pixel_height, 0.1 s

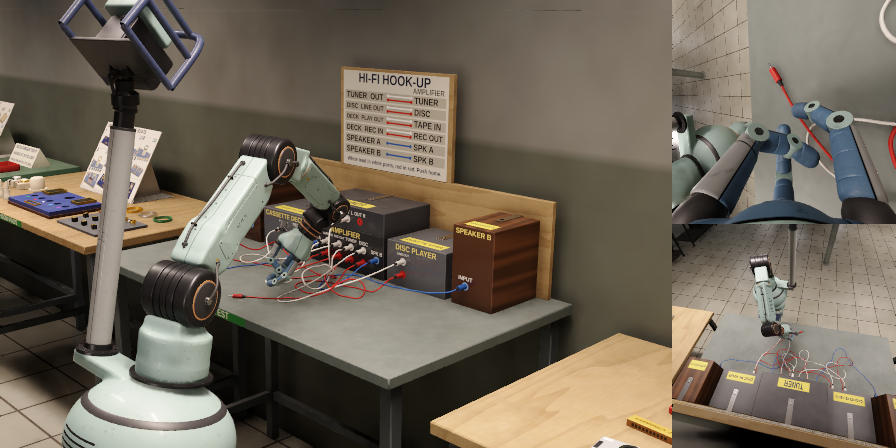R -175 684 2174, -65 76 -5, 76 65 8, 28, tips 0 28 102, 16 9 147, -17 9 147. Base. Camera 745, 0 24 97, 100 0 0

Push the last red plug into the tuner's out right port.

R260278056500530507499i499500500m500500500
